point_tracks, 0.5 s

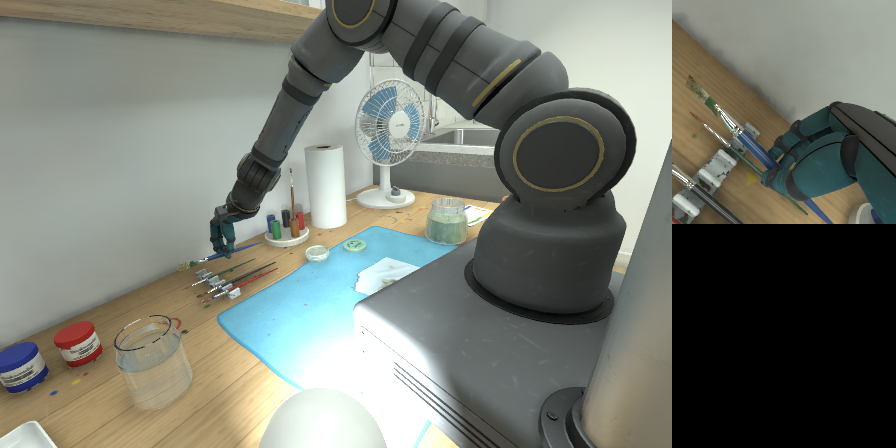R -241 61 676, -5 95 32, -78 -24 57, 7, tips 13 31 104, 20 50 105, 5 50 105. Base. Camera 1128, -6 -92 -39
0: (221.0, 197.7, 0.638)
1: (228.1, 253.1, 0.668)
2: (220.9, 249.5, 0.684)
3: (0.013, 0.031, 0.104)
4: (0.020, 0.050, 0.105)
5: (0.005, 0.050, 0.105)
base: (0.000, 0.000, 0.000)

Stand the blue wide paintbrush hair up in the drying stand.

0: (228.6, 166.6, 0.653)
1: (218.3, 223.0, 0.650)
2: (213.8, 221.2, 0.663)
3: (0.013, 0.034, 0.104)
4: (0.019, 0.048, 0.105)
5: (0.005, 0.048, 0.104)
